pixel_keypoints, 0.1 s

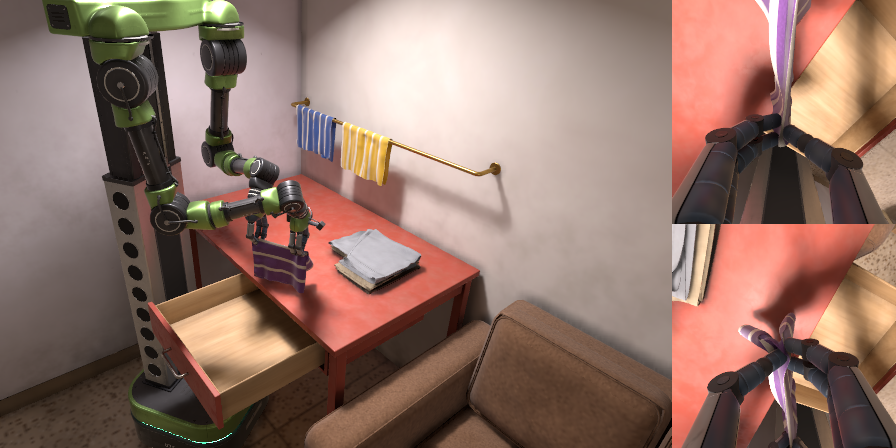R -116 88 1506, -4 88 47, -36 43 -83, 0, tips 0 -5 142, 12 8 145, -12 9 145. L -266 55 1555, -4 88 47, -35 43 -83, 1, tips 0 7 142, 12 -11 145, -12 -11 145. Base. Camera 1747, 4 -88 -47

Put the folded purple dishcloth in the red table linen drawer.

R464490500465536500463541500t500516492i500485493m500486494 L419475500420524503421522497t500485492i500515493m500514494 B512493439
